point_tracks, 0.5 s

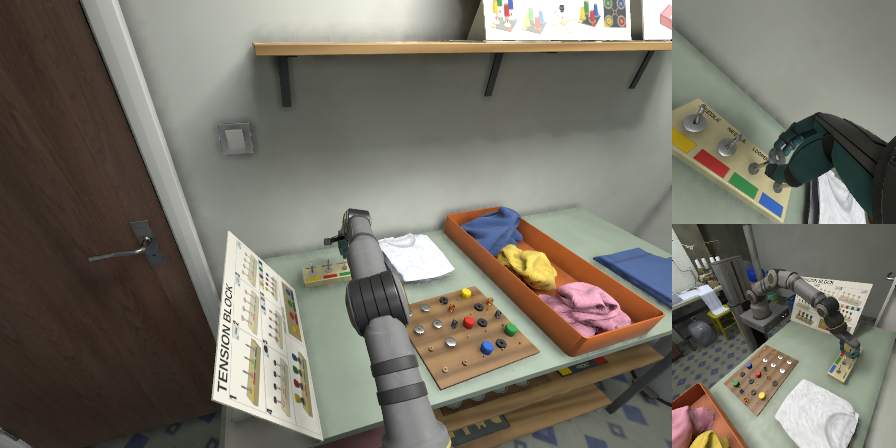R 26 92 912, 0 83 56, -14 -55 82, 21, tips 13 22 104, 20 55 105, 5 56 105. Base. Camera 1482, 0 -83 -56
0: (343.6, 220.7, 0.845)
1: (344.1, 255.5, 0.895)
2: (341.9, 247.5, 0.929)
3: (0.013, 0.022, 0.104)
4: (0.020, 0.055, 0.105)
5: (0.005, 0.056, 0.105)
base: (0.000, 0.000, 0.000)

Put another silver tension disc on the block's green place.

0: (344.2, 223.0, 0.850)
1: (344.2, 256.0, 0.906)
2: (342.9, 250.8, 0.927)
3: (0.014, 0.032, 0.102)
4: (0.020, 0.051, 0.104)
5: (0.005, 0.051, 0.103)
